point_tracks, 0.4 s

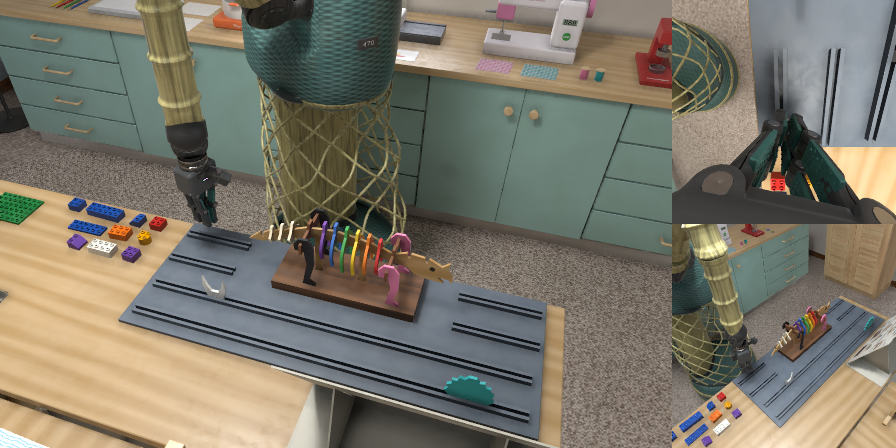R -308 -20 1311, 1 75 66, -58 54 -61, 6. Base. Camera 935, -1 -75 -66
0: (195.0, 172.9, 1.232)
1: (207.7, 211.5, 1.319)
2: (199.9, 217.2, 1.304)
base: (0.000, 0.000, 0.000)

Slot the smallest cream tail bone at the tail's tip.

0: (206.2, 170.0, 1.206)
1: (218.9, 210.6, 1.290)
2: (211.2, 214.2, 1.281)
